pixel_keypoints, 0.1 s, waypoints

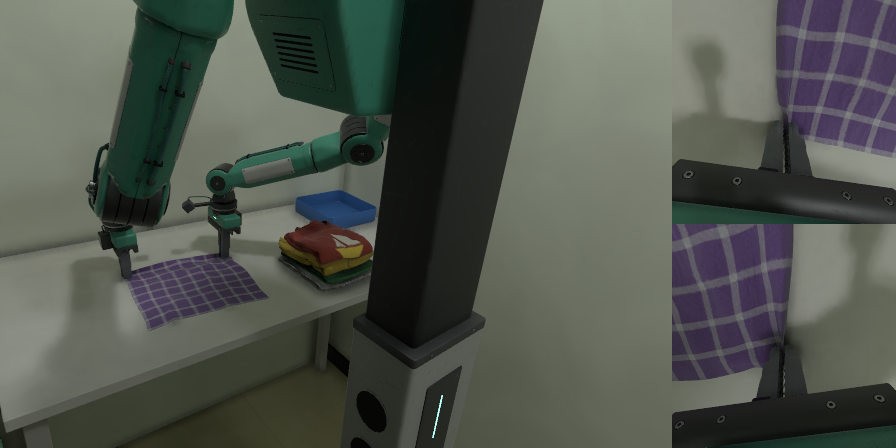R -305 78 1279, -8 92 37, -58 -35 74, 3. L -508 116 1140, -5 91 42, 58 36 -73, 4. Base. Camera 603, 9 -92 -38

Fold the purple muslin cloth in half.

R388482501391545498386539503 L284505500293576498290568502 B500500500
